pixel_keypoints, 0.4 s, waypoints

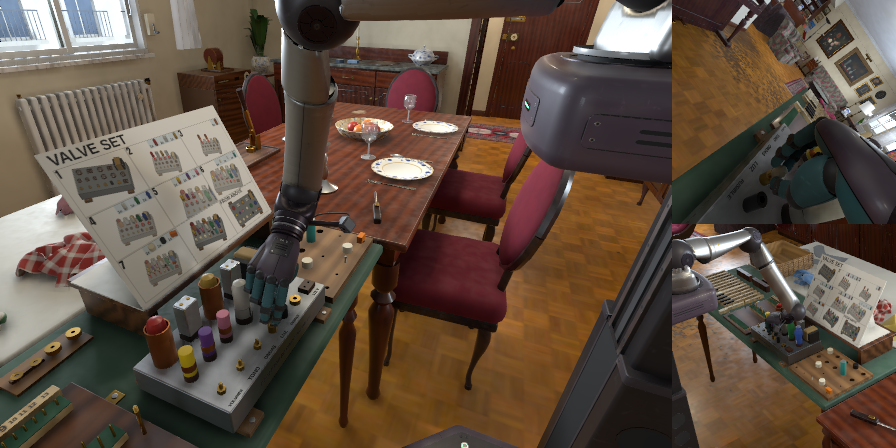R -110 157 657, -25 94 24, -7 23 -97, 10, tips 15 33 125, 24 56 126, 7 60 125, -10 40 66, -21 39 60. Base. Camera 558, 2 -87 -49

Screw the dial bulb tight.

R459553460442632487433636510t501514496i499496498m499493498r500500495l501500496
